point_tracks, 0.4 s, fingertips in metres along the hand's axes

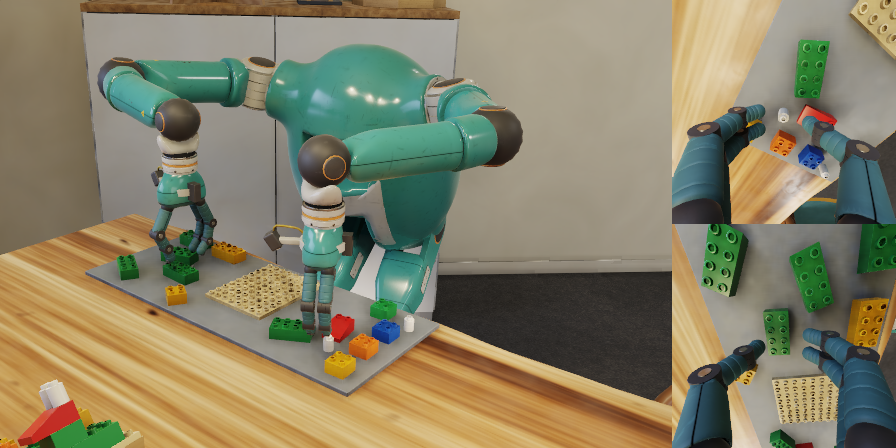R -271 45 1243, -4 93 36, 66 -25 71, 41, tips 0 -30 145, 12 28 147, -12 29 147. L -20 135 1020, -2 93 36, 15 -35 92, 40, tips 0 29 145, 12 -28 146, -12 -28 146. Base. Camera 552, 3 -93 -36
0: (180.1, 184.2, 1.201)
1: (168.8, 253.0, 1.222)
2: (196.7, 243.7, 1.265)
3 thumb: (0.000, -0.030, 0.145)
4 index: (0.012, 0.028, 0.147)
5 middle: (-0.012, 0.029, 0.147)
10: (322.2, 239.0, 0.978)
11: (324.5, 305.3, 1.048)
12: (317.5, 324.8, 0.993)
13 thumb: (0.000, 0.029, 0.145)
14 index: (0.012, -0.028, 0.146)
15 middle: (-0.012, -0.028, 0.146)
base: (0.000, 0.000, 0.000)

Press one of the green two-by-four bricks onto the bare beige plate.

0: (178.4, 187.5, 1.201)
1: (167.1, 256.3, 1.222)
2: (195.1, 246.8, 1.266)
3 thumb: (0.000, -0.030, 0.146)
5 middle: (-0.012, 0.028, 0.147)
10: (322.2, 239.2, 0.978)
11: (324.6, 305.4, 1.049)
12: (317.5, 325.1, 0.992)
14 index: (0.012, -0.029, 0.146)
15 middle: (-0.012, -0.029, 0.146)
